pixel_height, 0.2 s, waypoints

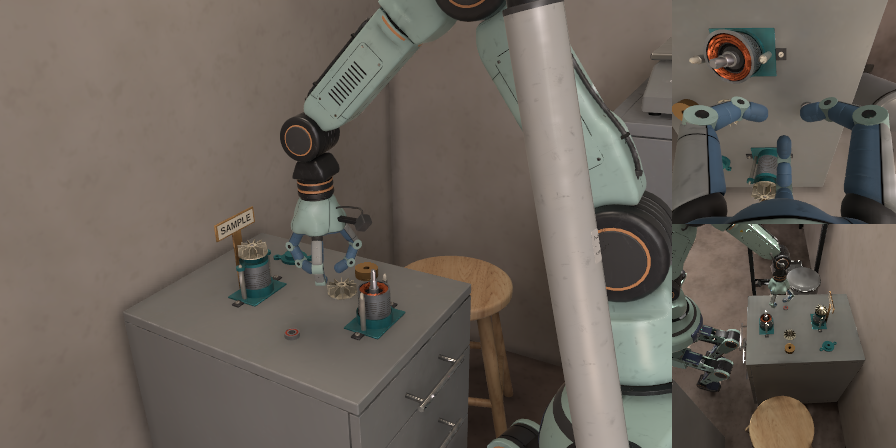R -52 515 965, 2 100 -2, -91 1 -42, 40, tips 0 -28 133, 24 14 132, -24 14 132. Base. Camera 624, -3 40 92, 100 6 0

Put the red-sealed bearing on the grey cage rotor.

R301290087499499499500i500500500m500500500 B500500500
